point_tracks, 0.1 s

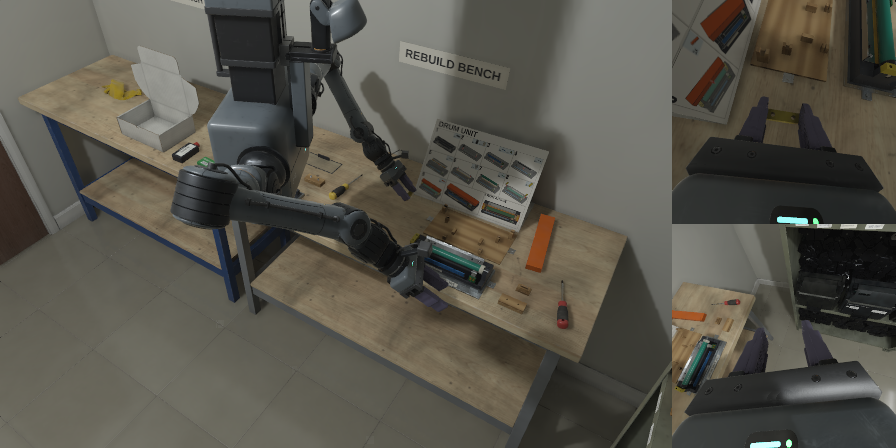R 226 154 1152, 77 55 33, -16 67 -73, 49. L 270 -114 1967, 63 76 18, -52 58 -62, 43. Base. Camera 1316, -2 -74 -67
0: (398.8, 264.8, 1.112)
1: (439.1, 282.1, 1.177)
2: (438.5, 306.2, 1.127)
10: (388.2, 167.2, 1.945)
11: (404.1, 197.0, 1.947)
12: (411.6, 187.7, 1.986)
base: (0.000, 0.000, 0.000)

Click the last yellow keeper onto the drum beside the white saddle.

0: (398.8, 264.9, 1.112)
1: (439.2, 282.2, 1.177)
2: (438.5, 306.3, 1.127)
10: (395.2, 168.1, 1.905)
11: (412.0, 197.8, 1.910)
12: (418.3, 189.8, 1.943)
